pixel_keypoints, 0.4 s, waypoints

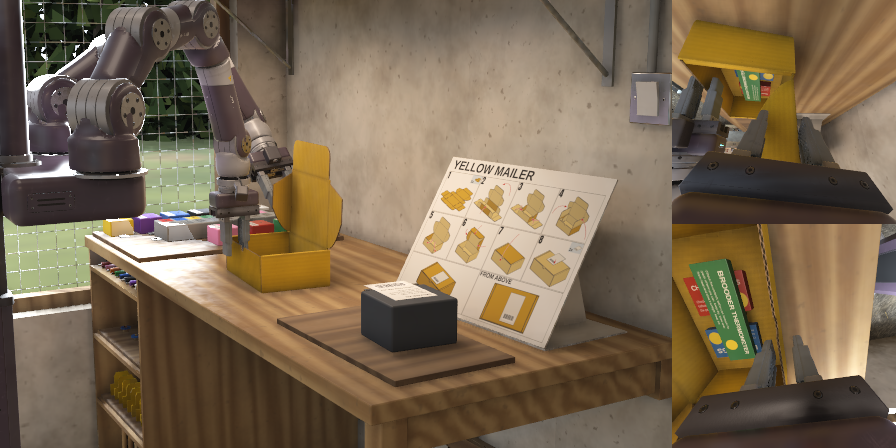R -212 52 2019, 1 98 19, -89 9 -45, 26. L -114 -56 2119, 39 81 -44, 89 -20 41, 44. Base. Camera 1316, 0 -98 -17

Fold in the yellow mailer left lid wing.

R399437497411519498388522495 L423390504459447510428461508 B500500500
